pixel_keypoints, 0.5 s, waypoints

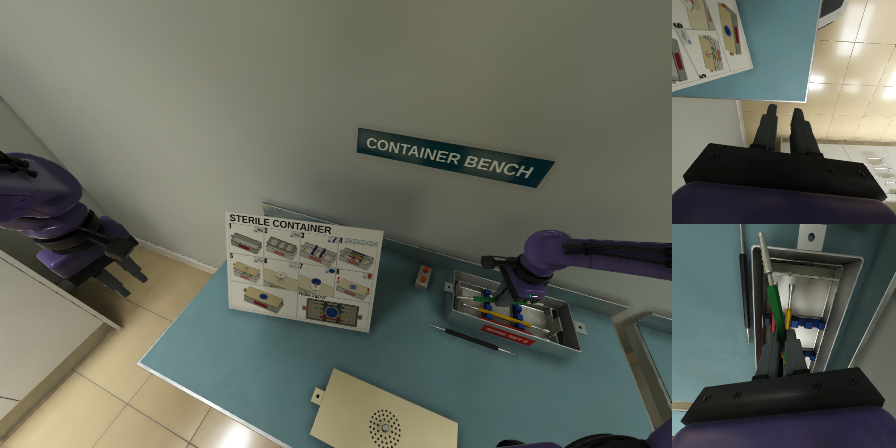R 431 196 649, -1 70 72, 9 -71 69, 10. L -378 106 455, 0 70 72, -49 63 -61, 22. Base. Camera 1538, 0 -70 -72

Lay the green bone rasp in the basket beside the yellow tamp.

R704569543678611543677602531 L246521500 B500500500
